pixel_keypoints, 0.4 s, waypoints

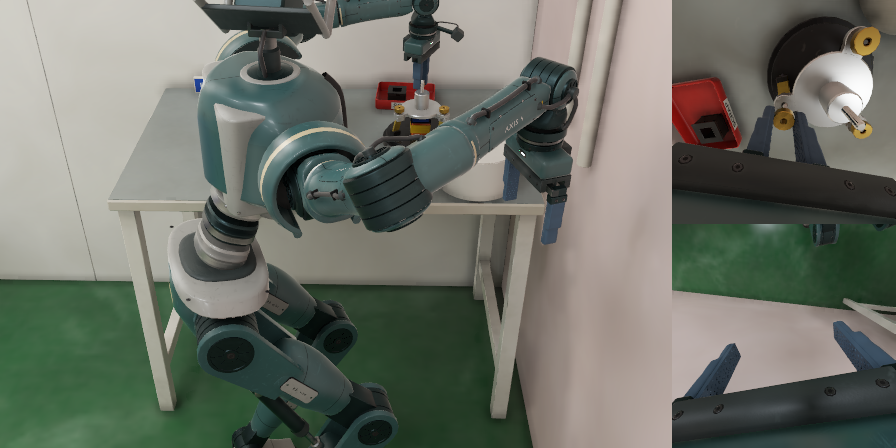R 287 -16 1171, 2 82 57, -29 -54 79, 110. L 210 -353 1957, 2 82 58, -49 51 -71, 23. Base. Camera 977, -2 -82 -57

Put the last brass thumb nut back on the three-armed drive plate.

R701377500 L586220500581292501586284498 B500500500
